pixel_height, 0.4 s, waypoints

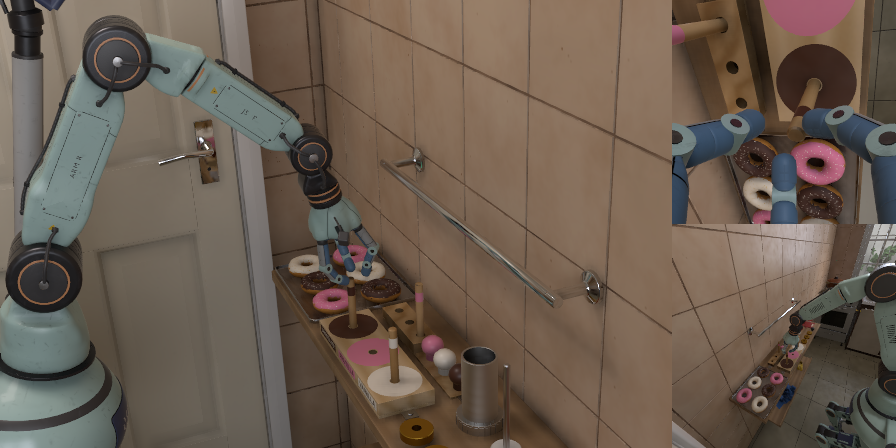R -21 756 1500, 25 97 8, -92 21 32, 29, tips 0 -23 146, 20 11 146, -20 11 146. Base. Camera 903, -3 40 91, 100 7 0

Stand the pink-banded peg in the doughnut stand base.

R387261172501509496501t500500500i500500500m500500500 B500500500
